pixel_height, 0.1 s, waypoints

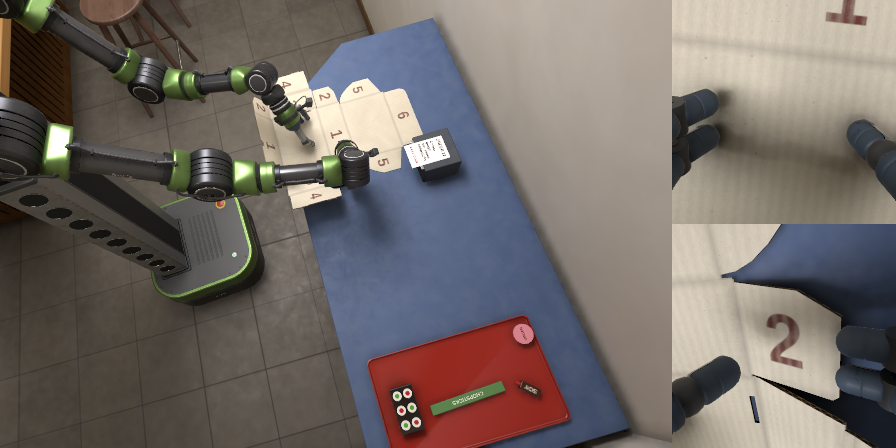R -62 1102 579, -4 98 17, 25 18 -95, 50, tips 0 -32 129, 12 35 132, -12 35 132. L -193 1115 733, 33 93 14, 28 4 -96, 76, tips 0 47 146, 12 -46 147, -12 -46 147. Base. Camera 1137, -8 93 34, 100 9 0

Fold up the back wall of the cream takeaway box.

R345159055501501498485t500500500i500492498m500493499 L307132004502500502517t500511500i500499500m500492500 B499500500
